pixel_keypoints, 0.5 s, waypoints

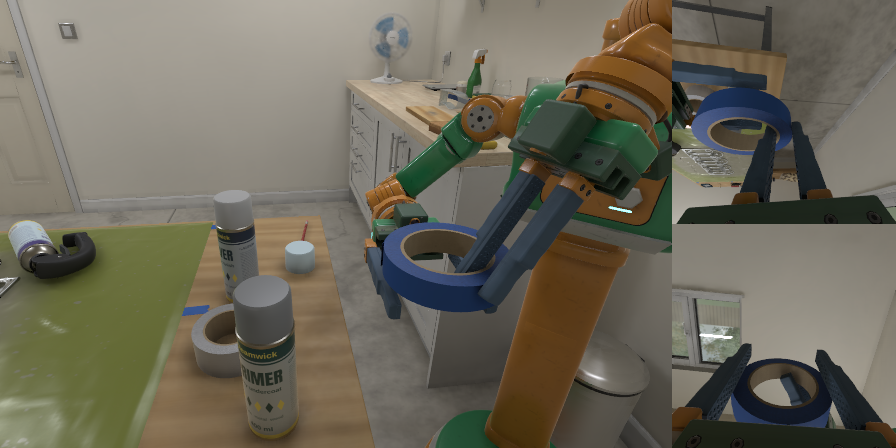R 98 73 359, 10 46 -88, 100 -4 9, 80. L 118 43 306, -51 84 19, 36 42 -83, 19. Camera 1199, 1 -89 -45

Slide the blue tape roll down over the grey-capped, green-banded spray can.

R572503479554598473659589473 L741383499654588526637568475
